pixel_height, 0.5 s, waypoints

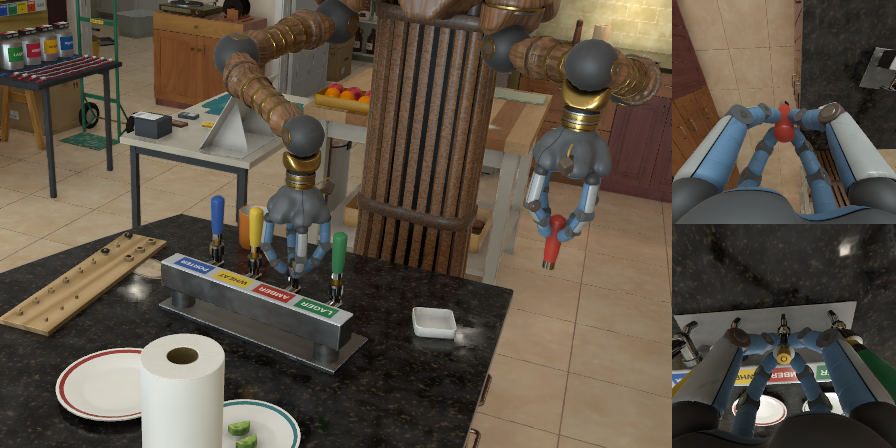R -29 717 1423, 0 100 0, 20 0 -98, 25, tips 0 -21 179, 21 0 178, 0 23 178, -23 0 178. L 425 500 1212, 0 100 0, -92 0 -39, 22, tips 0 21 178, 21 1 179, 0 -20 178, -21 0 178. Base. Camera 860, 3 40 92, 100 -8 0

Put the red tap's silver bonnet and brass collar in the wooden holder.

R290202279500516500485t500512494i484500492m500484492r515500492 L556226360500500500485t498488494i485498492m500521488r513500494 B500500500
